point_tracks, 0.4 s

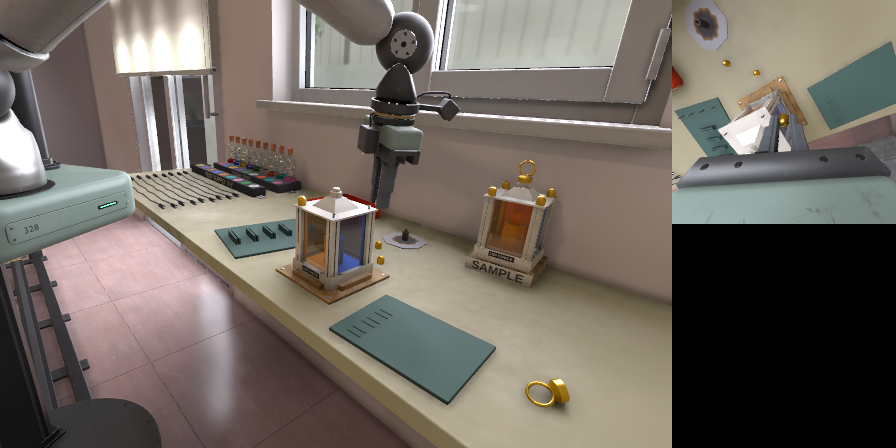R 71 -42 583, -9 89 44, 31 45 -84, 14. Base. Camera 1052, 5 -94 -33
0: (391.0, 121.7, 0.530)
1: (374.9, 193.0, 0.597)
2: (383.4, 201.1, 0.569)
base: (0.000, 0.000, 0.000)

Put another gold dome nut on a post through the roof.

0: (384.0, 118.0, 0.539)
1: (372.7, 192.1, 0.595)
2: (382.5, 195.1, 0.583)
